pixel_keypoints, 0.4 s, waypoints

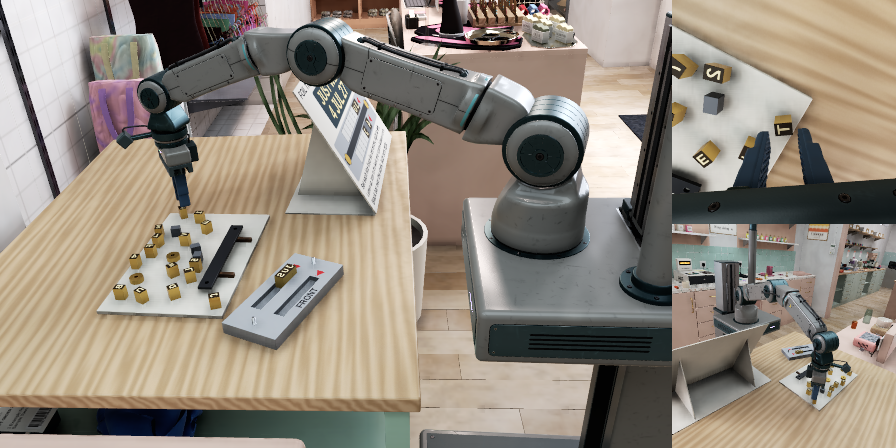R -318 -56 1303, 6 87 49, -41 -42 81, 26. Base. Camera 629, -6 -87 -49

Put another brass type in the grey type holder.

R337391508350477508345464508 B500500500
